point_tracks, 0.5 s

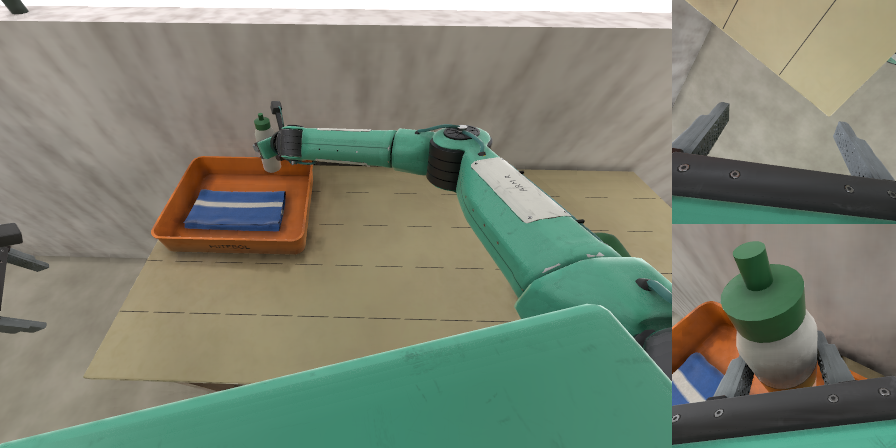R -218 -250 799, -56 -25 79, 77 -50 39, 57. L -541 127 461, -2 47 88, 43 80 -42, 109. Base. Head -12 52. Camera 655, 0 -61 -79
0: (280.1, 142.8, 0.704)
1: (254.0, 147.6, 0.784)
2: (275.7, 138.4, 0.814)
10: (-52.9, 274.0, 0.355)
11: (32.3, 328.5, 0.434)
12: (36.6, 262.8, 0.488)
base: (0.000, 0.000, 0.000)
head: (-0.209, 0.906)

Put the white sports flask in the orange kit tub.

0: (283.0, 158.3, 0.748)
1: (259.4, 160.6, 0.830)
2: (277.2, 152.6, 0.856)
10: (-52.9, 273.9, 0.354)
11: (32.3, 328.5, 0.433)
12: (36.6, 262.7, 0.487)
